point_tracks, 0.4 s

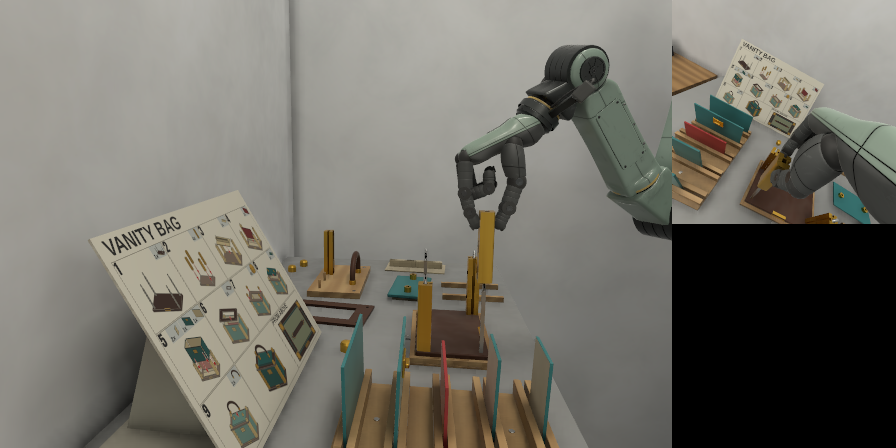R 228 -9 786, -4 100 1, -98 -4 19, 7, tips 20 37 149, 22 72 151, 8 54 76, -13 51 67. Base. Camera 373, -1 -98 -18
0: (488.5, 138.3, 0.785)
1: (494.1, 217.5, 0.784)
2: (475.6, 216.7, 0.789)
3: (0.020, 0.037, 0.149)
4: (0.022, 0.072, 0.151)
5: (0.008, 0.054, 0.076)
6: (-0.013, 0.051, 0.067)
base: (0.000, 0.000, 0.000)

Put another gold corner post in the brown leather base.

0: (487.9, 155.1, 0.789)
1: (491.1, 233.8, 0.789)
2: (477.5, 233.2, 0.793)
3: (0.022, 0.052, 0.144)
4: (0.024, 0.056, 0.145)
6: (-0.013, 0.050, 0.068)
